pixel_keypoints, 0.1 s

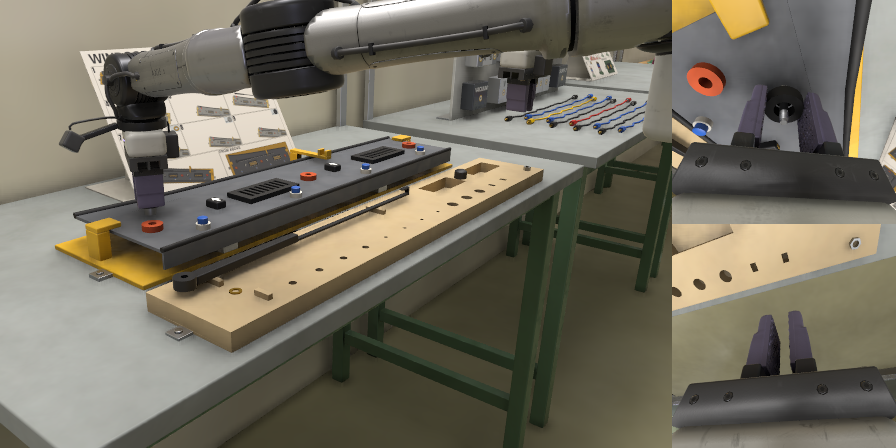R 348 -227 1193, -2 94 34, 69 -24 69, 13. L -283 -44 952, -1 94 34, -37 -32 87, 34. Base. Camera 344, 2 -94 -34

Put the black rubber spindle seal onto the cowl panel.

R689222500 L307348504314462488315468519 B500500500
